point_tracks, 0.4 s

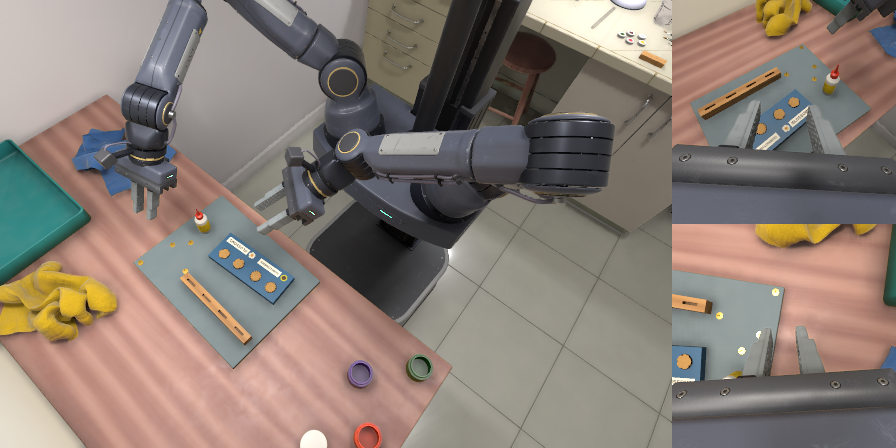R -397 -29 839, -27 80 53, -88 -43 19, 24. L -138 -15 771, -81 46 36, -20 -79 58, 49. Base. Camera 841, 5 -50 -86
0: (145.6, 157.6, 0.775)
1: (152.5, 213.4, 0.835)
2: (135.7, 204.5, 0.843)
10: (312.2, 184.1, 0.728)
11: (260.9, 201.7, 0.791)
12: (264.3, 229.8, 0.751)
base: (0.000, 0.000, 0.000)

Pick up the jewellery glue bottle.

0: (127.8, 153.2, 0.782)
1: (139.5, 207.4, 0.848)
2: (123.0, 198.9, 0.856)
10: (276.8, 170.5, 0.811)
11: (230.9, 190.6, 0.866)
12: (238.3, 216.0, 0.833)
